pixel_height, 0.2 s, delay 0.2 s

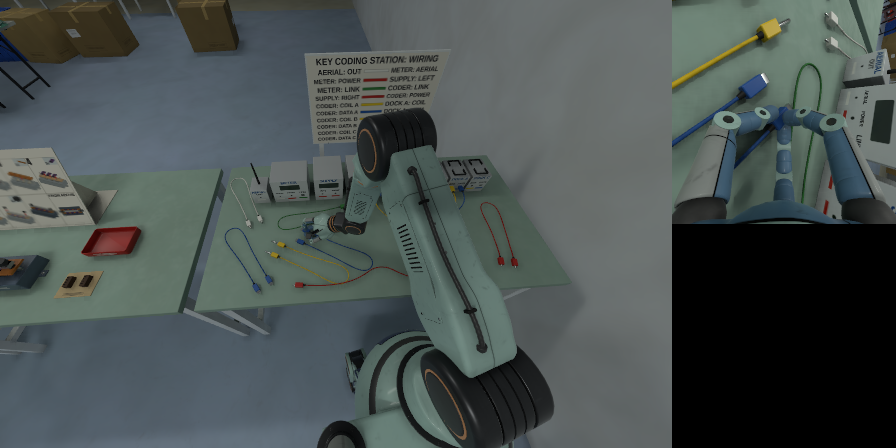R -113 737 465, -69 67 27, 1 -37 93, 10, tips 0 -16 145, 6 4 142, -14 8 145. Base. Head -11 56. Camera 767, 0 83 55, 100 0 0

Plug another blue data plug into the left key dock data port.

R307228038500500500490t500506497i501501501m504492497 B500500500
